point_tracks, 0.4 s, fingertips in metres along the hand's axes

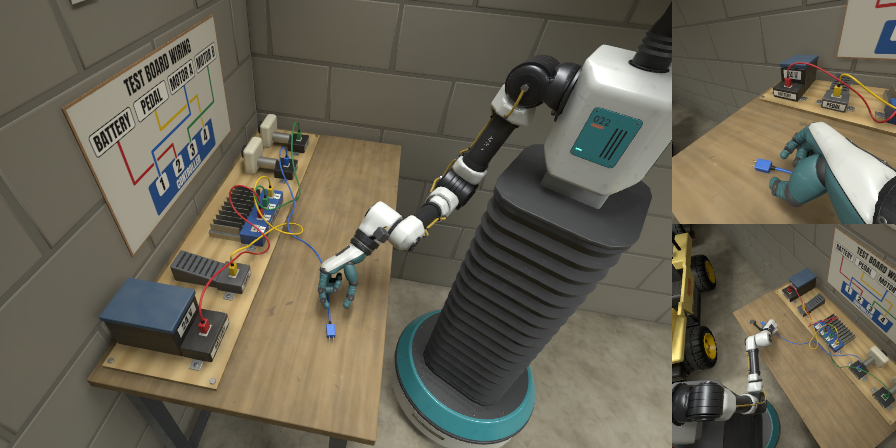R 1 184 873, -2 100 6, -100 -2 -7, 17, tips 15 24 124, 16 70 125, 6 43 74, -10 40 66, -21 39 60. Base. Camera 782, 6 -73 -68
0: (336.6, 250.8, 0.866)
1: (343.5, 301.8, 0.875)
2: (327.5, 301.7, 0.872)
3 thumb: (0.015, 0.024, 0.124)
4 index: (0.016, 0.070, 0.125)
5 middle: (0.006, 0.043, 0.074)
6 ring: (-0.010, 0.040, 0.066)
7 little: (-0.021, 0.039, 0.060)
base: (0.000, 0.000, 0.000)

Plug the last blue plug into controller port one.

0: (329.8, 266.3, 0.862)
1: (337.4, 316.9, 0.871)
2: (322.9, 317.4, 0.868)
3 thumb: (0.015, 0.025, 0.124)
4 index: (0.015, 0.069, 0.125)
5 middle: (0.006, 0.043, 0.075)
